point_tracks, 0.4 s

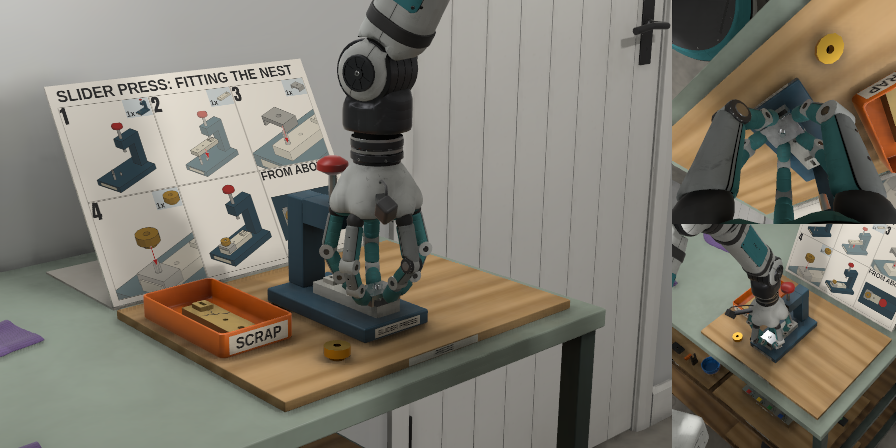R 46 72 1238, 0 96 27, -64 -21 74, 32, tips 0 -24 144, 27 -9 146, 14 19 144, -14 19 145, -28 -10 146. Base. Camera 475, -1 -96 -28
0: (375.6, 184.7, 1.206)
1: (389.9, 290.9, 1.219)
2: (360.0, 279.7, 1.258)
3: (0.000, -0.024, 0.144)
4: (0.027, -0.009, 0.146)
5: (0.014, 0.019, 0.144)
6: (-0.014, 0.019, 0.145)
7: (-0.028, -0.010, 0.146)
base: (0.000, 0.000, 0.000)

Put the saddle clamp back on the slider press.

0: (376.0, 185.0, 1.206)
1: (390.0, 291.2, 1.219)
2: (360.4, 280.1, 1.257)
3: (0.000, -0.025, 0.144)
4: (0.028, -0.009, 0.146)
5: (0.014, 0.020, 0.144)
6: (-0.014, 0.020, 0.145)
7: (-0.029, -0.010, 0.146)
